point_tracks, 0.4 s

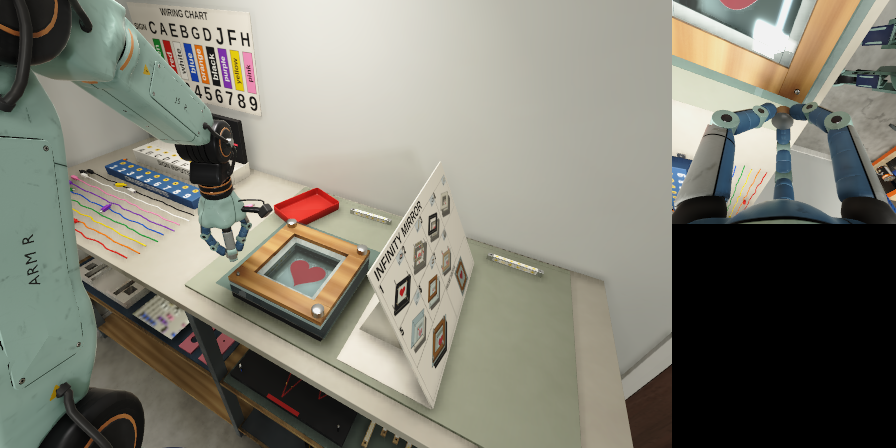R -229 58 693, -2 80 60, -59 48 -65, 20, tips 0 -19 146, 14 8 146, -17 9 147. Base. Camera 1445, 3 -79 -61
0: (219.4, 203.9, 0.620)
1: (237.6, 244.8, 0.706)
2: (222.9, 254.5, 0.680)
3: (0.000, -0.019, 0.146)
4: (0.014, 0.008, 0.146)
5: (-0.017, 0.009, 0.147)
base: (0.000, 0.000, 0.000)

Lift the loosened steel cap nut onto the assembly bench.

0: (213.4, 183.1, 0.692)
1: (229.1, 226.3, 0.766)
2: (218.6, 226.7, 0.764)
3: (0.000, -0.003, 0.138)
4: (-0.002, -0.001, 0.136)
5: (0.001, -0.003, 0.136)
